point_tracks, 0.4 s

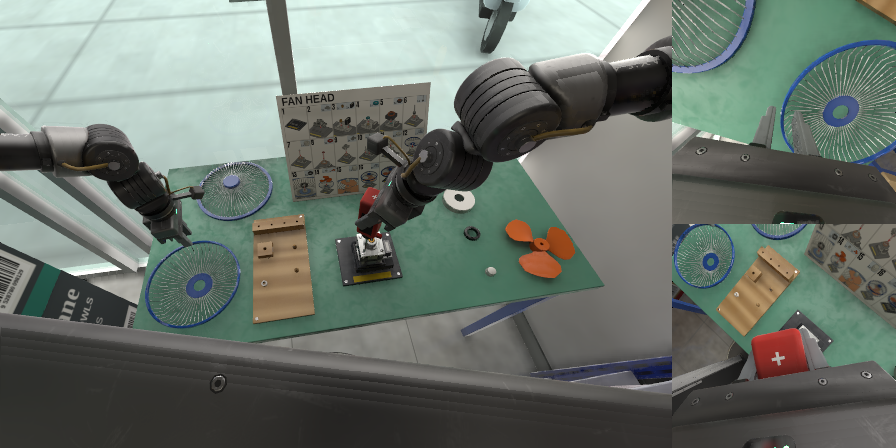R 62 -20 534, -42 29 86, 46 -75 48, 42. L -390 35 716, 0 53 85, 30 81 -50, 24. Camera 695, 0 -53 -85
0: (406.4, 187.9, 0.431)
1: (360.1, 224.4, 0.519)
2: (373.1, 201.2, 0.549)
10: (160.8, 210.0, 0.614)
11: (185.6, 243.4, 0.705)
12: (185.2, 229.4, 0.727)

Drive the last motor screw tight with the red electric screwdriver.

0: (407.5, 185.4, 0.419)
1: (361.2, 219.1, 0.513)
2: (373.7, 200.0, 0.536)
10: (160.6, 210.2, 0.613)
11: (185.5, 243.5, 0.704)
12: (185.0, 229.5, 0.726)
